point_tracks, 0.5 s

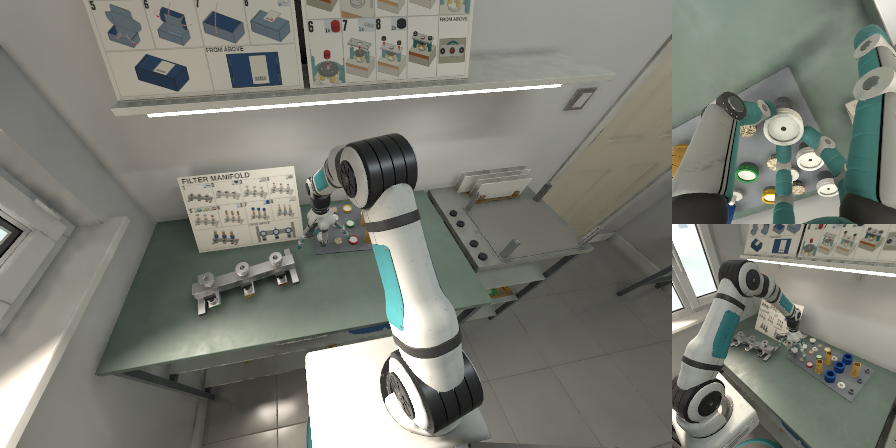R -53 46 955, 0 65 76, -25 -73 63, 38, tips 0 -27 147, 96 -31 142, 16 22 147, -16 22 146, -96 -31 142. Base. Camera 817, 0 -66 -75
0: (320.1, 213.8, 0.864)
1: (323.0, 240.3, 0.936)
2: (319.9, 229.1, 0.973)
3: (0.000, -0.027, 0.147)
4: (0.096, -0.031, 0.142)
5: (0.016, 0.022, 0.147)
6: (-0.016, 0.022, 0.146)
7: (-0.096, -0.031, 0.142)
base: (0.000, 0.000, 0.000)

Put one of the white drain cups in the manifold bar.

0: (296.8, 210.5, 0.794)
1: (302.6, 237.5, 0.872)
2: (298.9, 229.1, 0.898)
3: (0.000, -0.021, 0.144)
4: (0.093, -0.030, 0.143)
5: (0.012, 0.017, 0.144)
6: (-0.013, 0.018, 0.144)
7: (-0.093, -0.030, 0.143)
